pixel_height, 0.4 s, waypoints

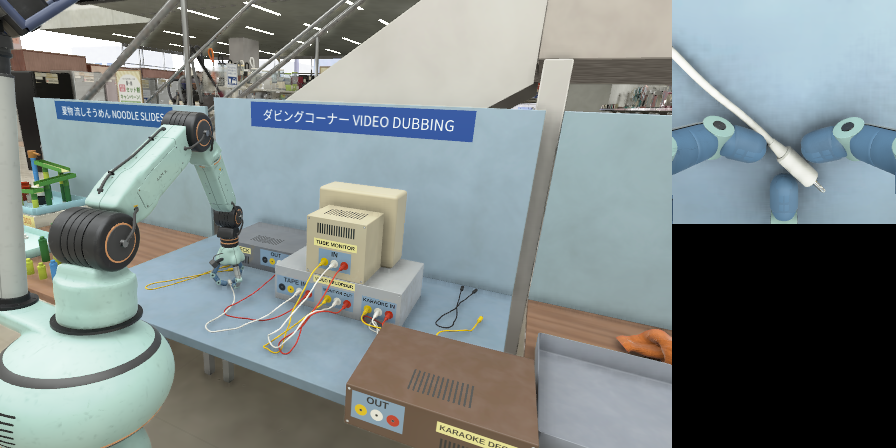R -340 623 1267, 0 100 0, -64 0 77, 25, tips 0 -21 132, 17 10 132, -18 10 132. Base. Camera 622, 1 29 96, 100 -4 0

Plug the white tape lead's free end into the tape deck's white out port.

R230285000500500500492t500504501i496498501m504498501 B500500500
